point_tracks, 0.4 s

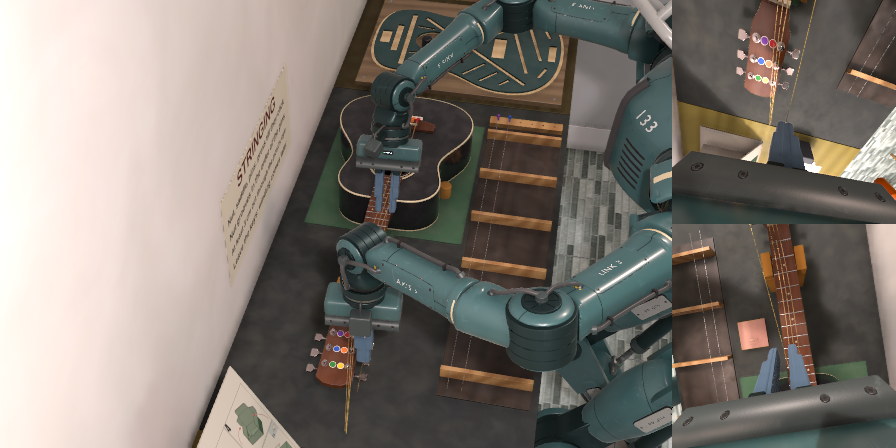R 90 -36 1850, -4 91 40, -99 -10 13, 13. L 43 198 1587, 2 78 62, 99 8 -13, 0. Base. Camera 2086, -2 -73 -69
0: (389.1, 139.9, 1.802)
1: (394.1, 204.1, 1.848)
2: (375.7, 202.2, 1.852)
10: (362.7, 293.7, 1.512)
11: (369.3, 352.1, 1.585)
12: (356.5, 350.8, 1.588)
base: (0.000, 0.000, 0.000)

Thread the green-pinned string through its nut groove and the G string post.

0: (386.5, 161.8, 1.763)
1: (391.5, 228.4, 1.802)
2: (372.7, 226.7, 1.806)
10: (362.7, 293.9, 1.512)
11: (369.3, 352.2, 1.585)
12: (356.5, 351.0, 1.588)
